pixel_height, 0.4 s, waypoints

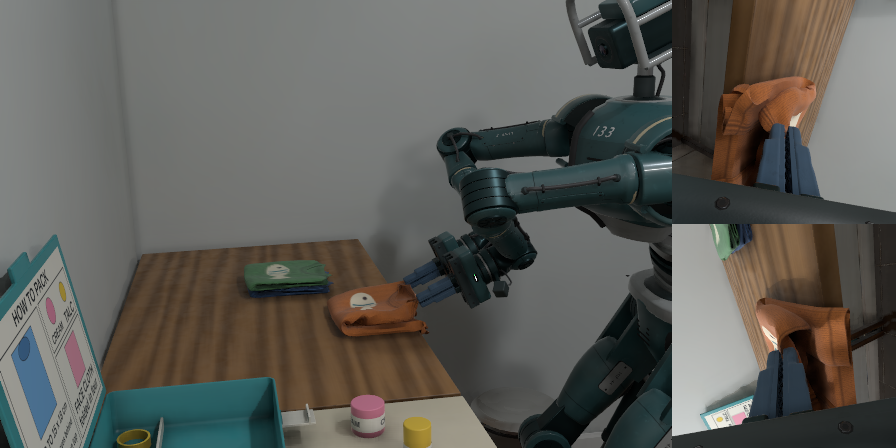R 140 522 1558, -90 42 -14, 41 91 5, 2. L 156 522 1449, -90 41 -13, -40 -91 -6, 2. Base. Camera 579, -1 24 97, 100 3 0

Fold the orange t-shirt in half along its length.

R413286044500500504498 L426304044500500504498 B500500500
